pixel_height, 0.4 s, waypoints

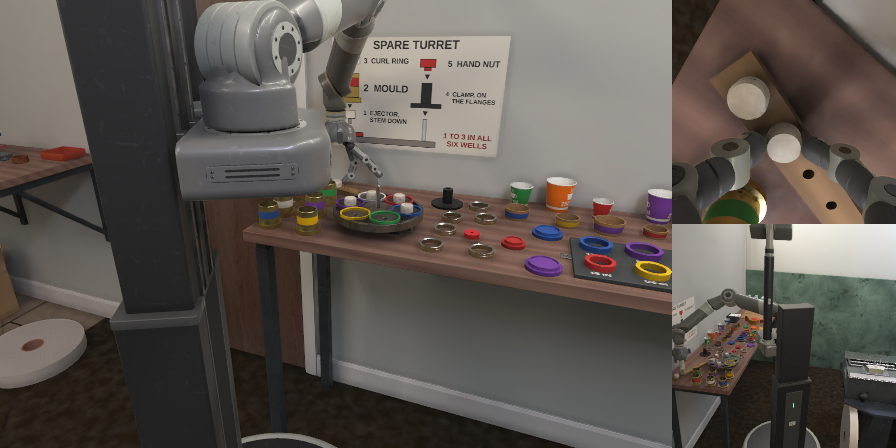R -3 416 1359, 1 100 0, 98 -1 20, 27, tips 0 -26 176, 30 124 157, 0 24 179, -30 124 157. Base. Camera 458, -1 39 92, 100 1 0

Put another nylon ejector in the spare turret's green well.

R337168071500500500482t500514494i500490508m500478491r500490508 B500500500
